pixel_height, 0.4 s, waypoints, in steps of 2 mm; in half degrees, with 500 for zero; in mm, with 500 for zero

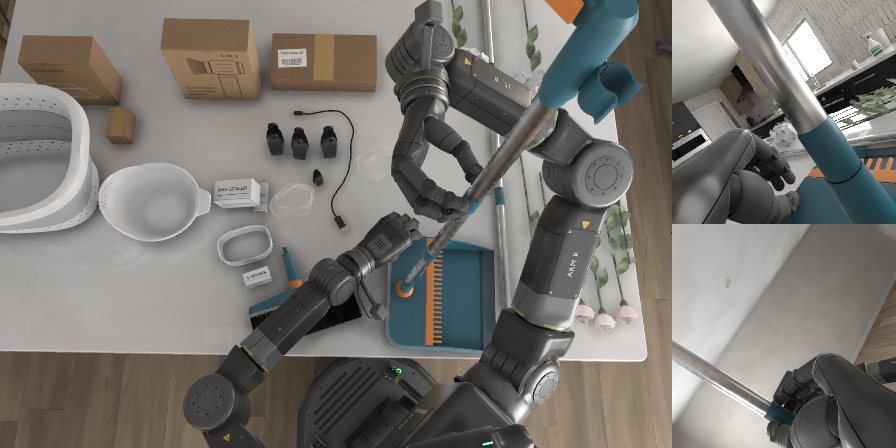R 151 580 202, 61 -17 -77, -79 -5 -61, 15, tips 15 30 124, 21 60 125, 4 59 126, -12 59 121, -28 55 109. L 171 1143 301, 49 81 32, -60 58 -55, 7, tips 15 -36 124, 21 -58 126, 3 -59 125, -13 -59 122, -27 -61 109. Camera 2171, 1 96 28, 100 -1 0

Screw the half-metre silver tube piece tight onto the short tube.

R466194795501518499485t502525491i499486495m500490496r501497499l500500500 L409239512500500501512t497511502i501500500m500499500r500500500l500500500
